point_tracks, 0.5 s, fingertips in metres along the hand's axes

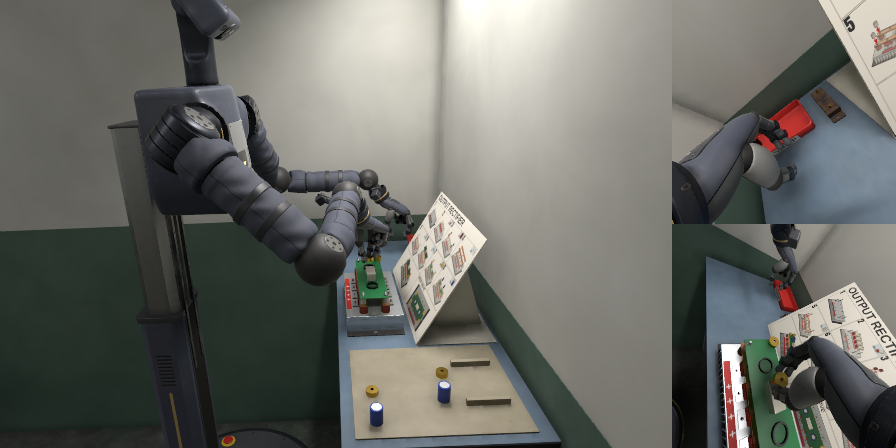R 88 87 1228, 4 95 32, 63 -27 73, 18, tips 15 30 124, 23 62 125, 6 64 125, -10 43 56, -22 42 51. L 221 34 1578, 4 94 33, -100 4 1, 29, tips 14 -25 124, 24 -69 125, 6 -69 125, -10 -40 66, -22 -39 60. Base. Camera 1475, -4 -95 -32
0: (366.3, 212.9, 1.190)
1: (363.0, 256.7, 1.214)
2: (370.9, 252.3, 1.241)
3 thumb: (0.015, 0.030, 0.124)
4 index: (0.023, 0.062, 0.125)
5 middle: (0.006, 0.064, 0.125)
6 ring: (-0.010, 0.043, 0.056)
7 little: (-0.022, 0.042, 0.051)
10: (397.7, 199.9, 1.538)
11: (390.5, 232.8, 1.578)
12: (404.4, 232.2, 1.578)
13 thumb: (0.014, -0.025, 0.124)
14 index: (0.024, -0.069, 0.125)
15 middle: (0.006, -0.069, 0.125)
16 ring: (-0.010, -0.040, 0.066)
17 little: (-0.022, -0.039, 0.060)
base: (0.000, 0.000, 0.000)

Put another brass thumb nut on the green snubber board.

0: (355.9, 206.8, 1.269)
1: (354.7, 247.3, 1.300)
2: (359.2, 244.9, 1.316)
3 thumb: (0.015, 0.043, 0.120)
4 index: (0.023, 0.056, 0.123)
5 middle: (0.006, 0.058, 0.123)
10: (397.7, 199.8, 1.538)
11: (390.4, 232.7, 1.578)
12: (404.4, 232.2, 1.577)
13 thumb: (0.015, -0.025, 0.124)
16 ring: (-0.010, -0.041, 0.067)
17 little: (-0.021, -0.039, 0.060)
